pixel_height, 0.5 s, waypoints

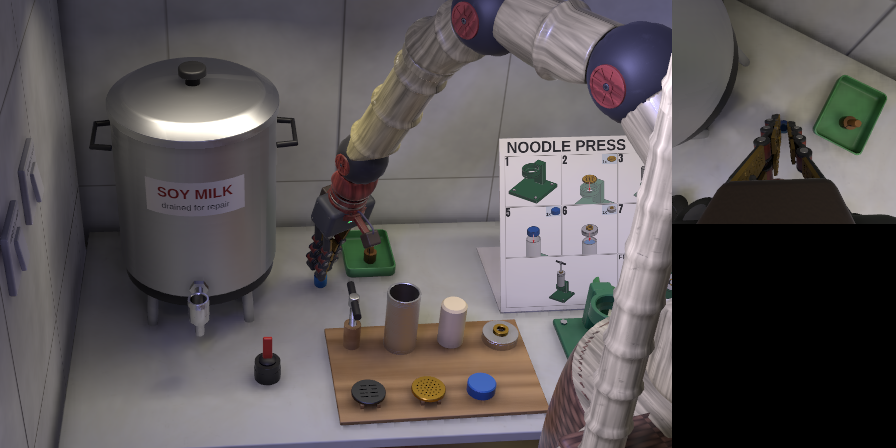R 22 1147 1515, -19 95 26, 80 0 60, 10. Camera 1199, 2 57 82, 100 -4 0

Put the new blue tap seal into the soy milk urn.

R322252075500500500490
